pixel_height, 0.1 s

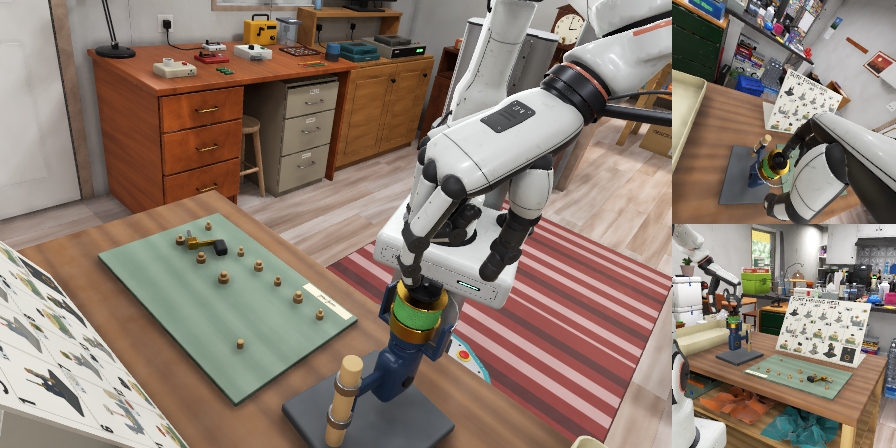R 171 285 392, 1 100 0, -97 1 -26, 48, tips 21 19 176, 23 115 178, 9 62 105, -14 57 94, -30 55 84. Base. Camera 520, 8 53 84, 99 -15 0

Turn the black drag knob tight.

R454259236500500500501t500500500i498502500m500500499r500500499l500500500 B500500500
